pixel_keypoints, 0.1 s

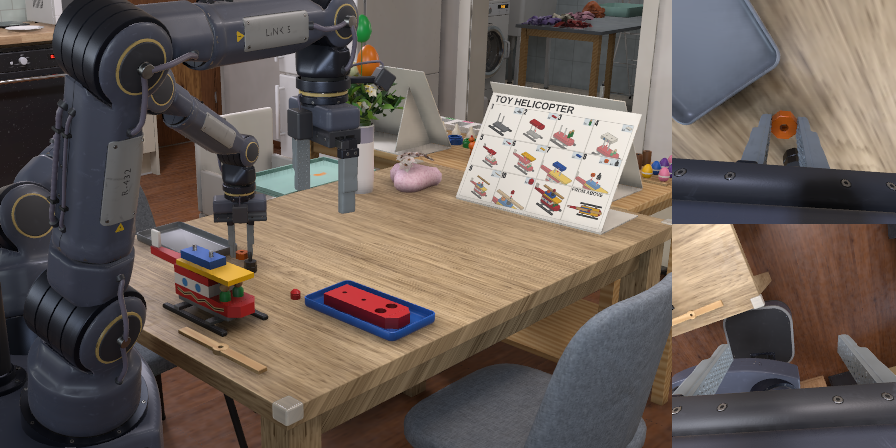R -16 -43 1173, 0 95 32, 50 28 -82, 110. L -203 58 1905, 0 95 32, 99 -4 10, 25. Base. Camera 693, 0 -95 -32

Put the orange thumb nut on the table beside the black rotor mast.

R486316500 L403461500413540500397541501 B500500500
